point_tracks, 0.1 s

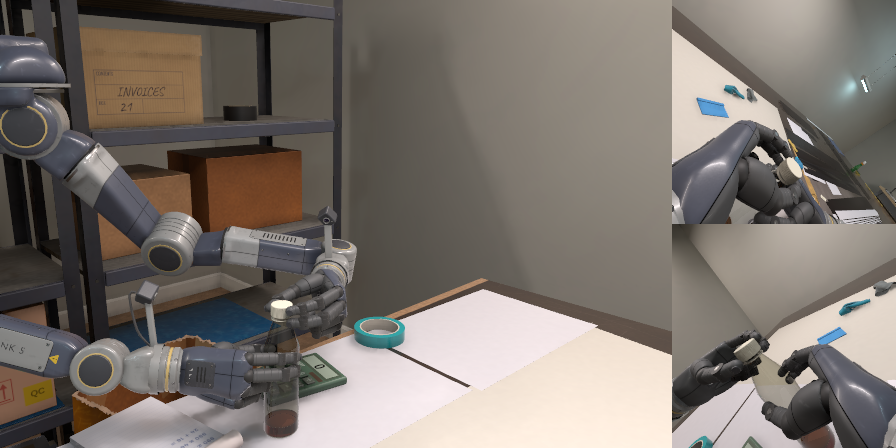R -85 196 814, 69 10 72, 72 3 -69, 40, tips 25 24 123, 24 80 125, 7 78 125, -10 43 56, -22 42 51. L -72 124 799, -73 25 -64, -68 -17 71, 32, tips 15 -21 124, 24 -68 125, 6 -68 125, -10 -40 67, -21 -39 59. Camera 499, 0 -97 -24
0: (206.0, 365.2, 0.728)
1: (263.5, 354.4, 0.835)
2: (290.2, 362.3, 0.793)
3: (0.025, 0.024, 0.123)
4: (0.024, 0.080, 0.125)
5: (0.007, 0.078, 0.125)
6: (-0.010, 0.043, 0.056)
7: (-0.022, 0.042, 0.051)
10: (344.5, 283.6, 0.876)
11: (273.1, 305.2, 0.818)
12: (296.0, 315.5, 0.781)
13: (0.015, -0.021, 0.124)
14: (0.024, -0.068, 0.125)
15: (0.006, -0.068, 0.125)
16: (-0.010, -0.040, 0.067)
17: (-0.021, -0.039, 0.059)

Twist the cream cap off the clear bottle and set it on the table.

0: (205.1, 374.2, 0.731)
1: (264.9, 364.9, 0.833)
2: (284.9, 371.9, 0.803)
3: (0.023, 0.073, 0.097)
4: (0.021, 0.047, 0.116)
5: (0.005, 0.049, 0.114)
10: (345.2, 284.1, 0.876)
11: (275.2, 306.4, 0.816)
12: (295.3, 315.4, 0.783)
13: (0.015, -0.028, 0.123)
14: (0.024, -0.067, 0.125)
15: (0.006, -0.066, 0.124)
16: (-0.010, -0.040, 0.066)
